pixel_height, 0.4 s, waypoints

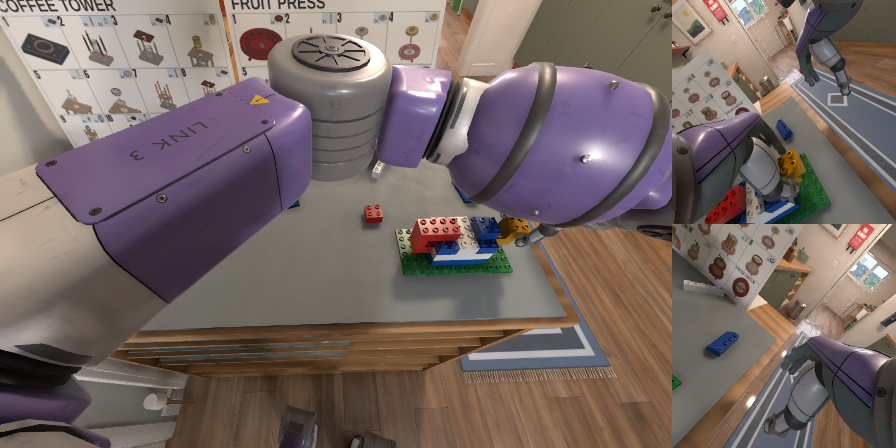R 428 339 345, 0 100 0, -18 0 98, 73, tips 15 3 124, 24 91 125, 6 91 125, -10 40 66. L 287 342 238, 1 100 0, 2 0 -100, 26, tips 15 -18 124, 15 -76 125, 6 -43 72, -10 -40 64. Base. Head 15 55. Camera 433, 0 82 57, 100 0 0

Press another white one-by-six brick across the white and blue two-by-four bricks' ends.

R569175095t500501500i500499500m500499500r500500499 L507205115500505500521t500516500i500484500m500500501r500500502 B500500500
